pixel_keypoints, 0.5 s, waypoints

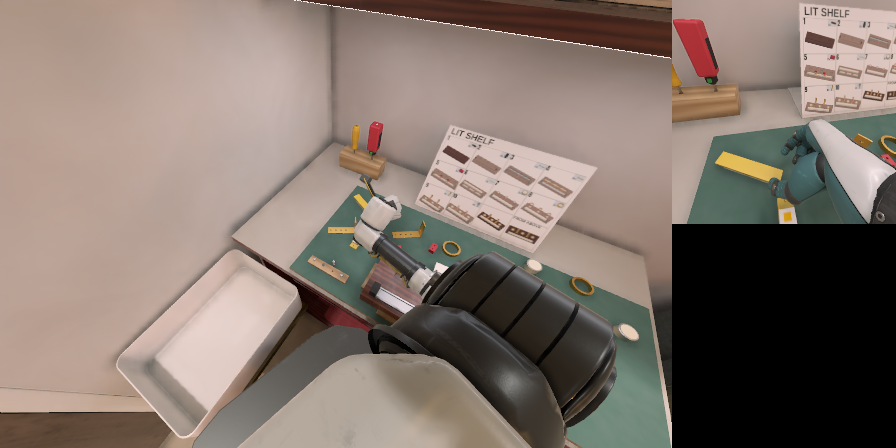R 147 -55 856, -26 14 95, 88 -37 30, 23, tips 15 19 125, 15 72 126, 6 43 74, -10 40 66, -21 39 59. Base. Head -38 52. Camera 711, 0 -61 -79

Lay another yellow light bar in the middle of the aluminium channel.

R561483507537488506545483503t500501500i500500500m500500501r500500500l500500500 B500500500 E500500
